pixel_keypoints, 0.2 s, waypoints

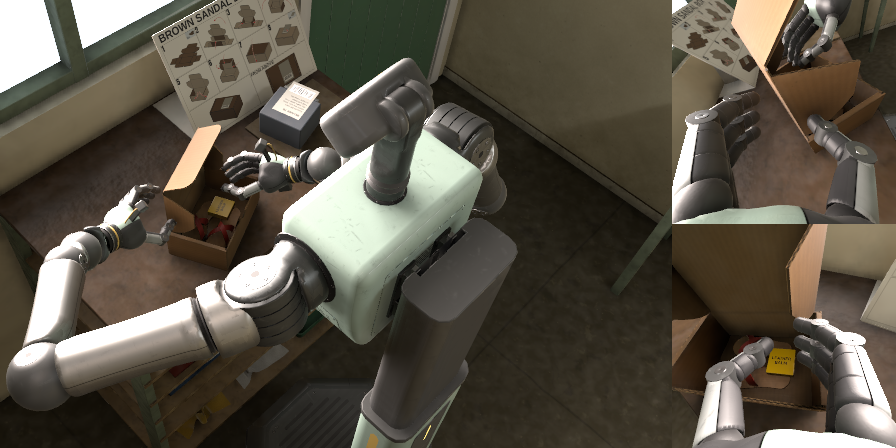R -241 -100 1765, -93 12 35, 13 -78 61, 23, tips 0 -21 145, 23 19 146, 0 20 147, -23 23 147. L -378 -29 1646, 45 -35 82, 61 80 1, 55, tips 0 37 144, 23 -36 147, 0 -36 146, -23 -36 147. Base. Camera 2348, 8 -58 -81

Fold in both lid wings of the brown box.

R441422502392446500396422503t500500500i500498499m500500500r500500501 L286508501335501501312456501t500501500i500500500m500500500r500500500 B500500500
